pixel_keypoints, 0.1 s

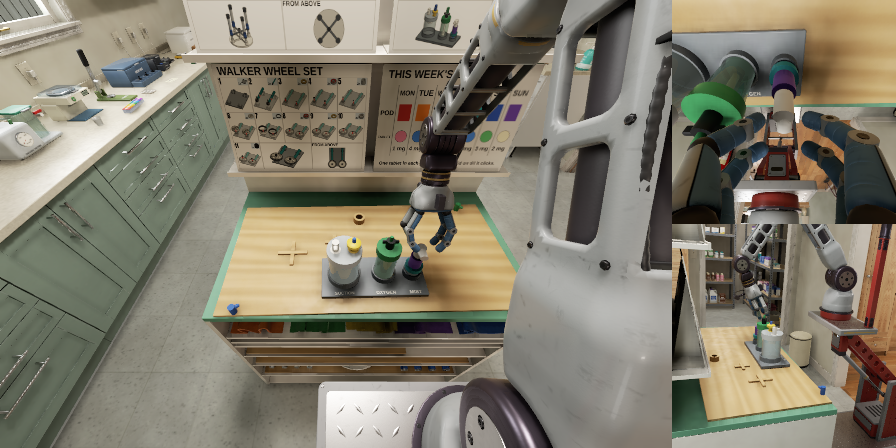R 221 48 611, 0 93 38, 100 -1 2, 38, tips 18 -27 147, 18 27 146, -18 27 146, -18 -26 146. Base. Head 0 47. Camera 657, 0 -68 -73

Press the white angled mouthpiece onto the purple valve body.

R599464456578528495598528494t500505500i500496500m500496500r500505500 B500500500
